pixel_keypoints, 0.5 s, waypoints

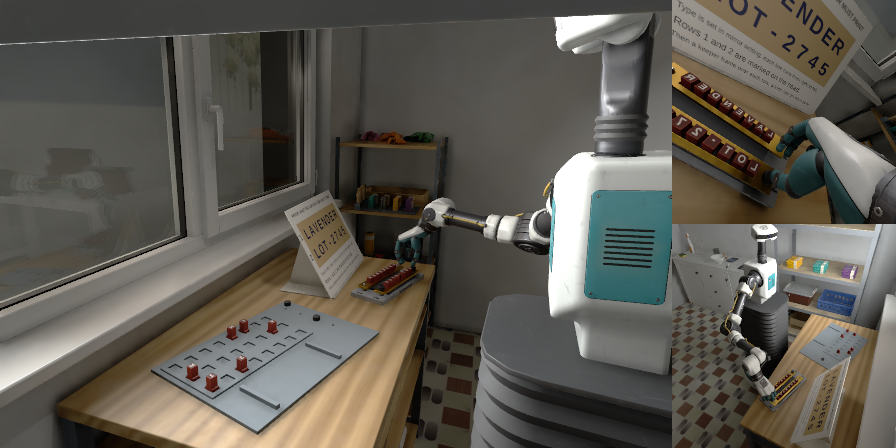R 248 130 1466, -1 97 25, -81 -15 57, 27, tips 15 26 124, 24 68 125, 6 68 125, -10 41 66, -22 39 60. Base. Camera 544, 2 -97 -25

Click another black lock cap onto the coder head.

R574502497577554498568551494t500500501i500499500m500500499r500500500l500500500 B500500500
